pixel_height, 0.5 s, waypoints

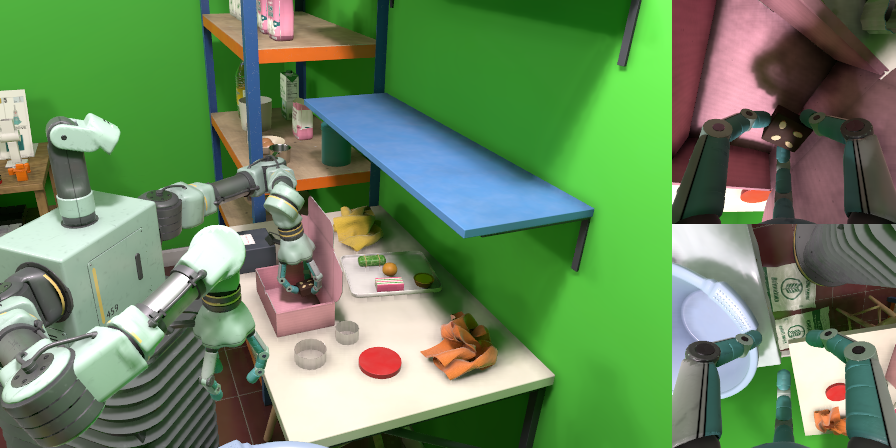R -169 655 743, 0 100 0, 34 0 94, 58, tips 0 -37 146, 32 18 147, -32 18 146. L -67 790 1240, 20 98 4, 17 -8 98, 41, tips 0 30 146, 22 -13 145, -26 -16 147. Base. Camera 846, 1 44 90, 100 -1 0

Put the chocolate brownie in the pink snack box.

R228376191500500500500t500499500i500500500m500500500 L304294028500500500502t500502500i502499500m498500500 B500500500
